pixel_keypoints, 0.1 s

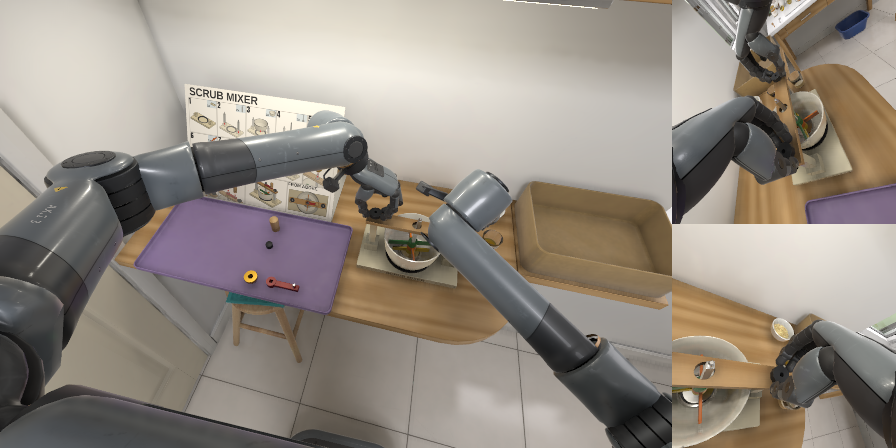R 272 9 700, 1 61 79, 66 -59 45, 24, tips 16 26 123, 25 66 125, 6 66 124, -13 41 58. L 89 -26 730, -2 62 79, -100 -3 -1, 23, tips 18 -26 123, 25 -64 124, 6 -67 124, -13 -41 57. Base. Head 11 53. Camera 714, 0 -61 -80

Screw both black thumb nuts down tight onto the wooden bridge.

R645447499624518493627492506t500496500i500505500m500504500r500500501 L546423498529487491549478506t500504500i500495500m500495500r500500501 B500500500 E499500
